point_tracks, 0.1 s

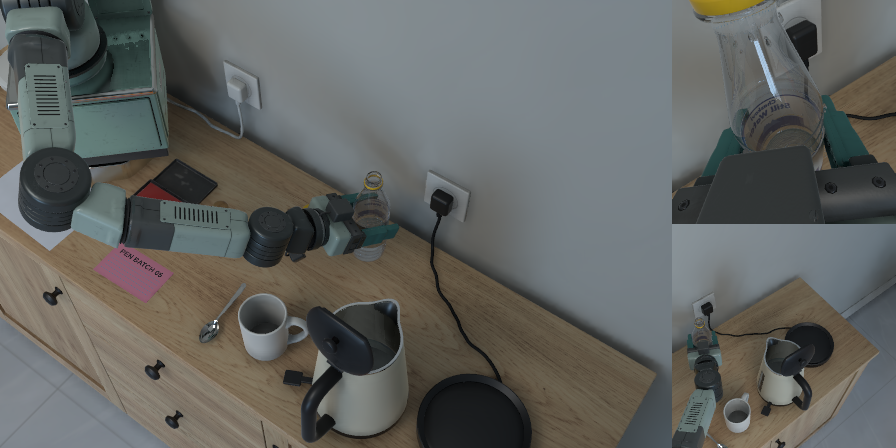R 75 -14 1477, 83 -16 54, 46 73 -50, 64. Camera 1309, 0 -59 -81
0: (320.1, 225.9, 1.412)
1: (366.8, 197.3, 1.497)
2: (390.5, 232.7, 1.456)

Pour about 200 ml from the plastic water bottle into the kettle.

0: (321.9, 228.3, 1.436)
1: (367.9, 201.2, 1.521)
2: (390.4, 232.8, 1.481)
